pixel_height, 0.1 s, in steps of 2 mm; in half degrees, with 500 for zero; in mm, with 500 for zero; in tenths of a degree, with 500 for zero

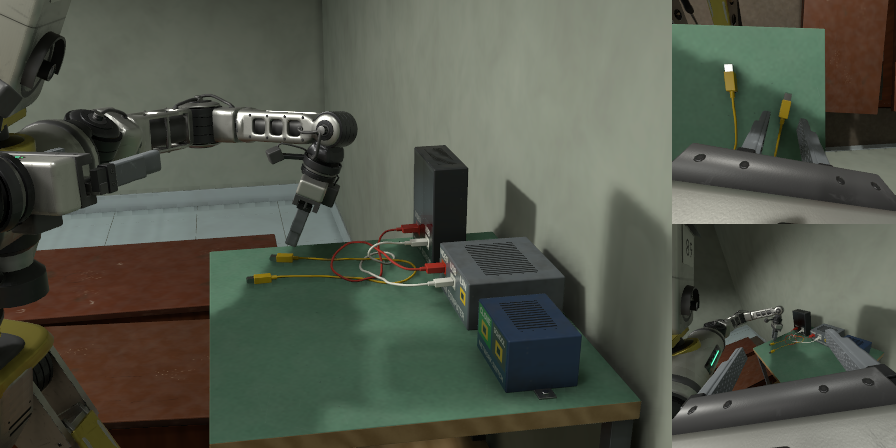R -241 231 813, 42 7 90, 90 -8 -42, 110. L -87 549 1420, -37 93 4, 10 0 99, 39. Base. Camera 1462, -1 35 94, 100 2 0

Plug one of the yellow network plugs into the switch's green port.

L292237453500500500500 B500500500
